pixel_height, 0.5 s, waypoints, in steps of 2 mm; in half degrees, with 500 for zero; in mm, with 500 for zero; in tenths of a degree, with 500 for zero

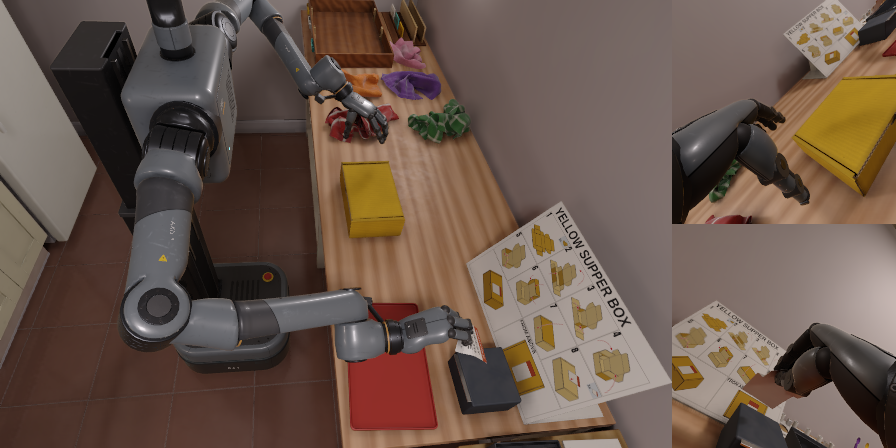R 293 729 326, 82 56 9, 56 -83 5, 0, tips 16 39 123, 24 50 125, 6 53 124, -13 50 120. L 135 770 970, 17 97 -16, -92 22 31, 96, tips 17 13 122, 29 -106 123, 6 -107 125, -18 -107 121. Base. Camera 1743, 5 78 62, 100 -6 0

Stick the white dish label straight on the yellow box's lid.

R431273512499500502500t502510497i499492497m500497499r500499501 L363135486500500500500t500500500i500501500m500500500r500501500 B501500500
